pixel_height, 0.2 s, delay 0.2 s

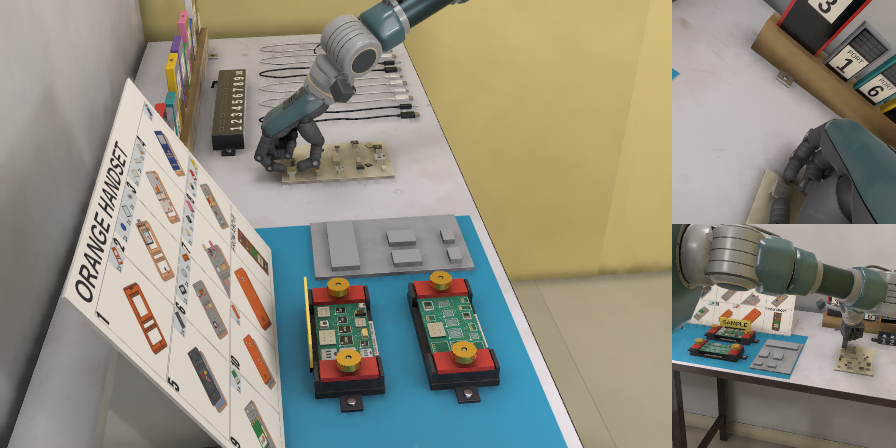R -84 605 1098, 4 100 0, -100 4 -3, 8, tips 17 30 107, 18 64 108, 7 43 74, -10 40 66, -21 39 59. Base. Camera 616, -1 54 84, 100 2 0

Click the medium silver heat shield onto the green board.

R291171011500500500493t500505500i501495500m500500499r500500500l500500500 B500500500
